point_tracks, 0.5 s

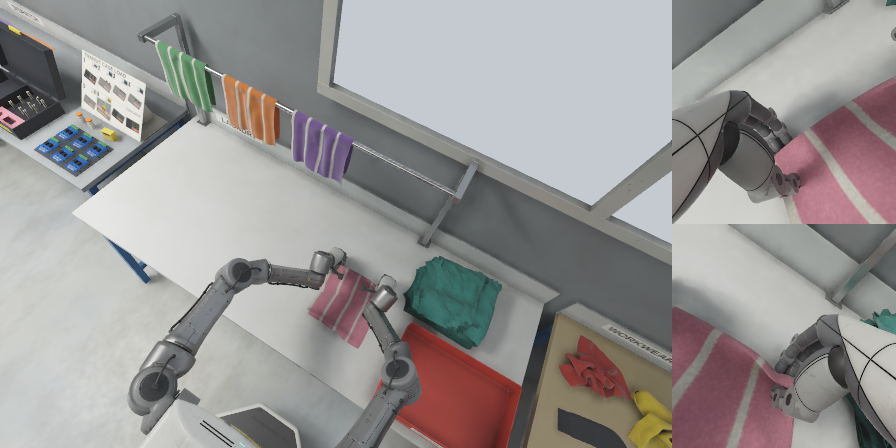R 183 284 1563, -18 48 86, 51 -70 50, 18, tips 17 38 131, 24 71 134, 7 75 133, -11 75 131. L 8 190 1597, -3 56 83, -51 70 -50, 37, tips 14 -25 134, 25 -79 135, 6 -79 135, -12 -79 131. Base. Camera 1461, 11 -53 -84
0: (386.0, 279.4, 1.460)
1: (375.6, 292.7, 1.553)
2: (379.6, 285.6, 1.572)
3: (0.017, 0.038, 0.131)
4: (0.024, 0.071, 0.134)
5: (0.007, 0.075, 0.133)
6: (-0.011, 0.075, 0.131)
10: (337.7, 252.8, 1.498)
11: (333.4, 271.4, 1.582)
12: (340.0, 261.4, 1.611)
13: (0.014, -0.025, 0.134)
14: (0.025, -0.079, 0.135)
15: (0.006, -0.079, 0.135)
16: (-0.012, -0.079, 0.131)
base: (0.000, 0.000, 0.000)

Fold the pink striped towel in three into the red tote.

0: (385.8, 279.9, 1.464)
1: (376.2, 291.7, 1.561)
2: (378.6, 287.4, 1.573)
3: (0.016, 0.043, 0.131)
4: (0.024, 0.064, 0.134)
5: (0.006, 0.067, 0.133)
6: (-0.011, 0.066, 0.131)
10: (337.6, 253.3, 1.501)
11: (333.4, 271.7, 1.586)
12: (339.9, 261.9, 1.614)
13: (0.014, -0.022, 0.134)
14: (0.024, -0.076, 0.136)
15: (0.006, -0.077, 0.136)
16: (-0.012, -0.077, 0.132)
